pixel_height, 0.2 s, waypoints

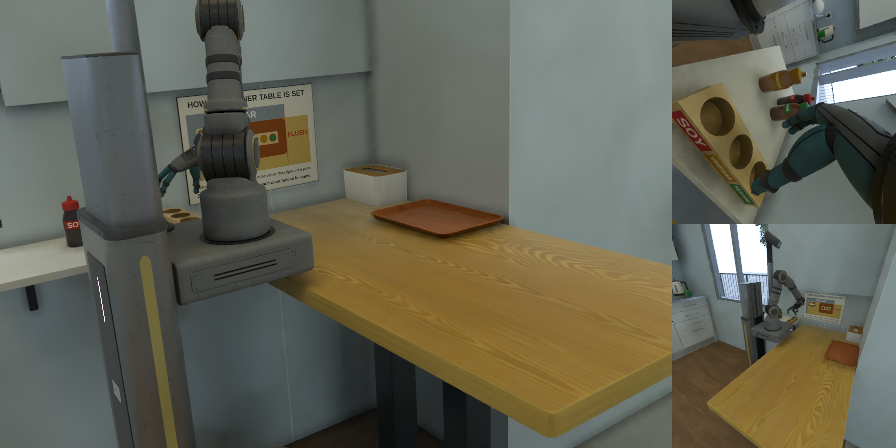R -397 321 1563, -34 89 31, -82 -11 -57, 76, tips 13 -5 105, 18 84 105, 3 84 105. Base. Camera 414, -2 26 96, 100 6 0

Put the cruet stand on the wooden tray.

R177192089500497499501i500500500m501500500 B500500500
